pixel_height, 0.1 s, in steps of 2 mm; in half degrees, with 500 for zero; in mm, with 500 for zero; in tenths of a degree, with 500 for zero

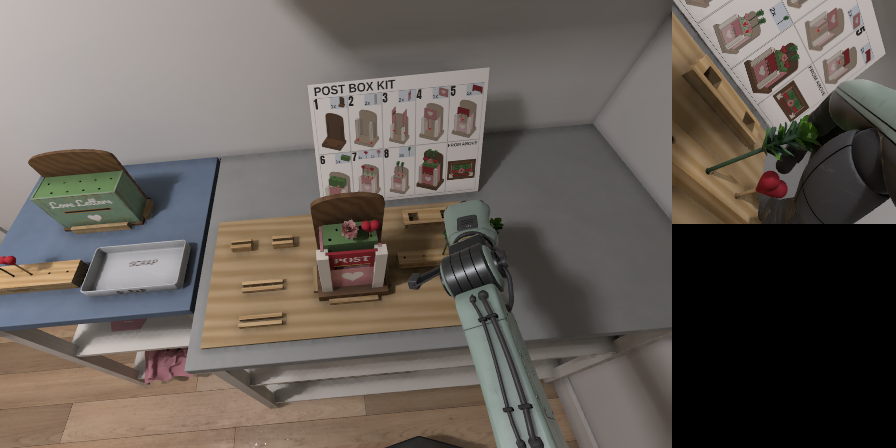R 251 616 383, 44 88 21, -1 -23 97, 15, tips 20 32 148, 21 80 150, 8 53 90, -13 49 80. Base. Camera 1506, -4 82 58, 100 5 0

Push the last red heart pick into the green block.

R466241441501499499501t500500500i500501500m501500500r500499500 B500500500
